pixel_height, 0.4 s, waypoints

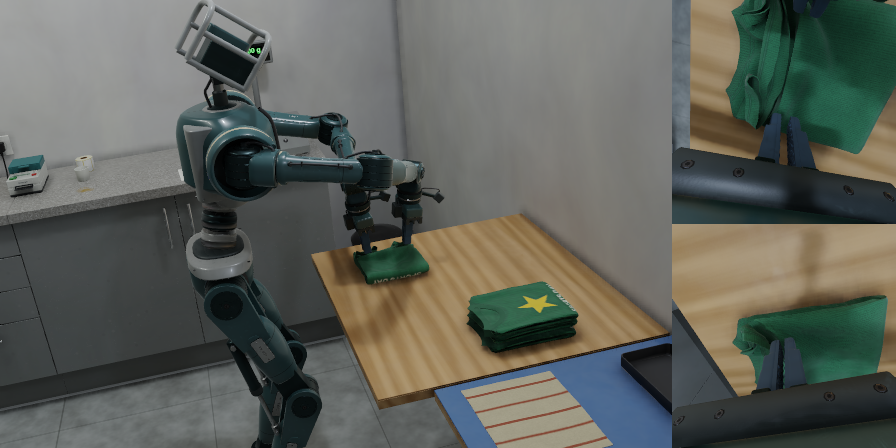R 103 908 1956, -12 99 6, 21 8 -97, 4. L -14 908 1925, 8 99 11, 22 9 -97, 10. Base. Camera 970, -4 39 92, 99 11 0

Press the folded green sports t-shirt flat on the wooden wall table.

R406243046500500500503 L367252047500500500497 B500501500
